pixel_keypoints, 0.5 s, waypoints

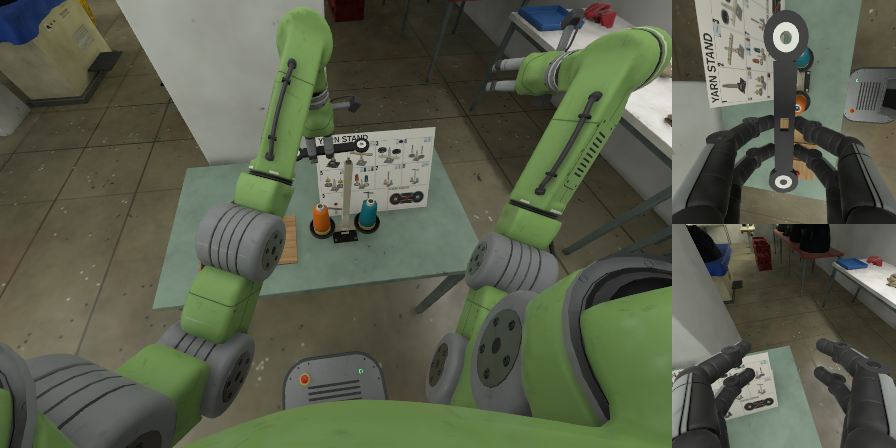R 393 -320 567, 8 -44 90, 100 7 -5, 71, tips 19 -43 146, 18 44 146, -18 44 147, -18 -44 147. L -36 -178 617, 5 37 93, 12 92 -37, 16, tips 18 16 146, 18 -16 146, -18 -16 146, -18 16 146. Base. Camera 840, 0 -53 -85

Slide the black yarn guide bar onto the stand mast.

R712275500654281500699284500t500500500i500500500m500500500r500500500 L507328554506398532505389528t500482492i500527487m500526488r500475488 B500500500
